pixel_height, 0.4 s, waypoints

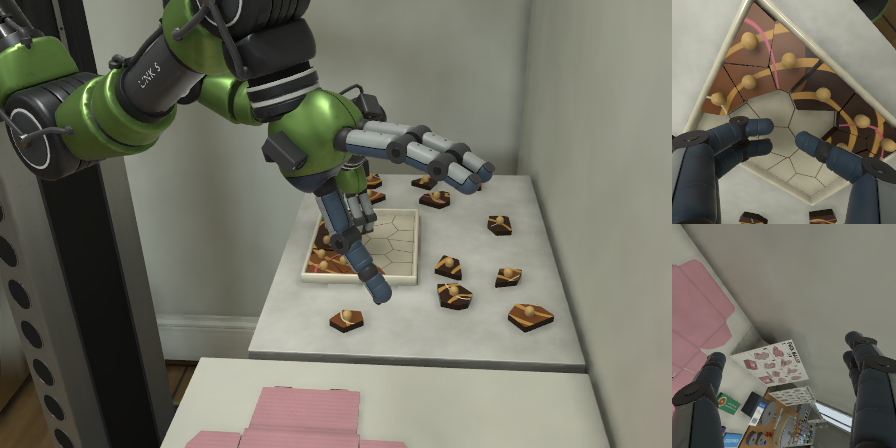R 53 269 483, 69 53 -49, 44 -85 -30, 126, tips 0 -75 146, 12 74 147, -12 74 147. L 5 634 1161, 6 100 -3, -43 6 90, 21, tips 0 19 130, 12 -18 131, -12 -18 131. Base. Camera 687, -2 47 88, 100 4 0

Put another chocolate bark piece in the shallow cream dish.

R418234417i500500500m500500500 L445247046500478505501t500500500i500500500m500500500 B500500500
